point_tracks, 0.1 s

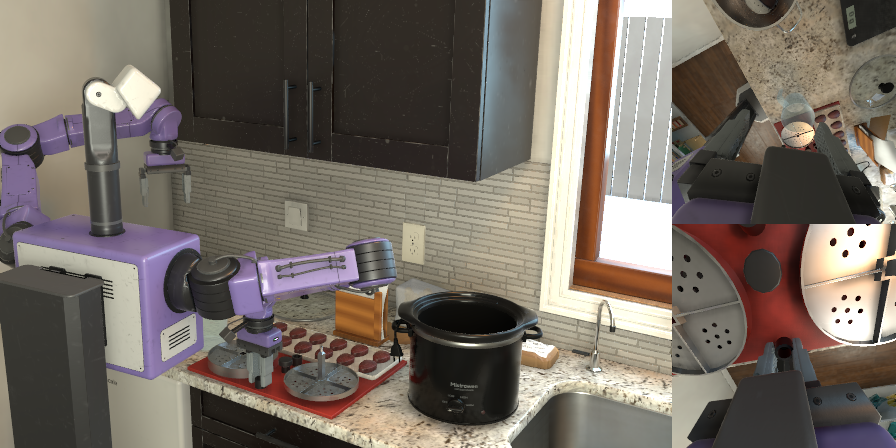R -172 349 1840, 0 96 27, 82 16 -56, 25. L -430 -62 2056, -1 96 27, 92 -10 38, 94. Base. Camera 1780, 1 -96 -27
0: (258.0, 327.9, 1.808)
1: (251.8, 374.4, 1.852)
2: (266.9, 379.6, 1.827)
10: (163.0, 151.9, 2.024)
11: (187.5, 196.7, 2.078)
12: (142.5, 200.5, 2.035)
base: (0.000, 0.000, 0.000)

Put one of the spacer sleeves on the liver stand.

0: (258.8, 321.3, 1.803)
1: (253.3, 368.3, 1.847)
2: (266.9, 372.9, 1.825)
10: (163.0, 151.8, 2.024)
11: (187.5, 196.6, 2.078)
12: (142.5, 200.5, 2.035)
